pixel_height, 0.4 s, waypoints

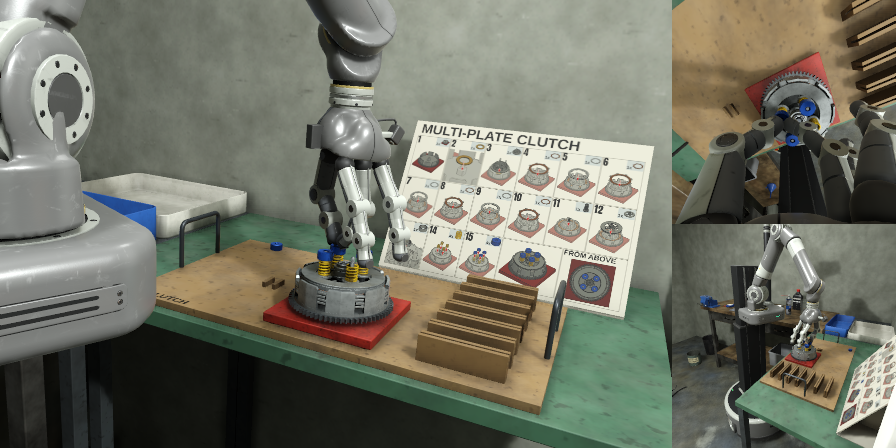R 23 229 833, 0 100 0, 59 0 -80, 0, tips 0 -13 176, 30 94 176, 0 9 178, -30 94 177. Camera 360, 2 25 97, 100 -7 0

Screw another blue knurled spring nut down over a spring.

R338231130500603499500t500510496i500500500m500486493r500500500
